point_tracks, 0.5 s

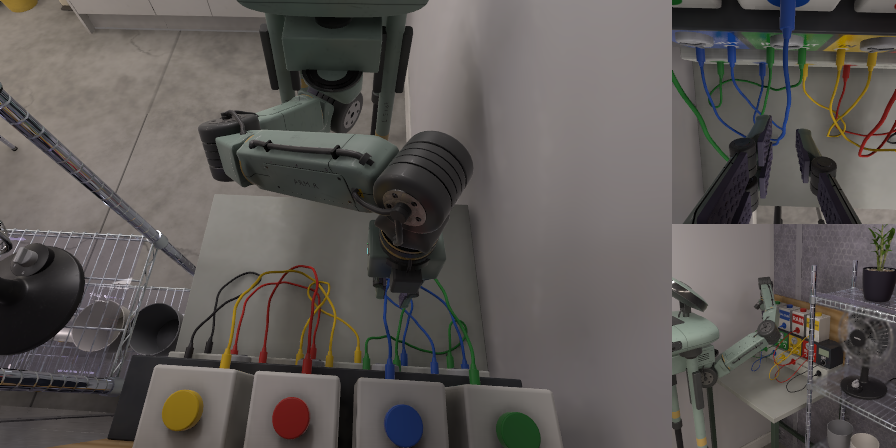R 83 96 522, 2 54 84, -100 -2 4, 21. Base. Camera 802, -2 -45 -89
0: (402.7, 249.0, 0.422)
1: (405.7, 288.7, 0.521)
2: (377.4, 287.8, 0.523)
base: (0.000, 0.000, 0.000)

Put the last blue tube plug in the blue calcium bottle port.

0: (401.4, 182.2, 0.457)
1: (404.3, 236.6, 0.552)
2: (377.6, 235.8, 0.553)
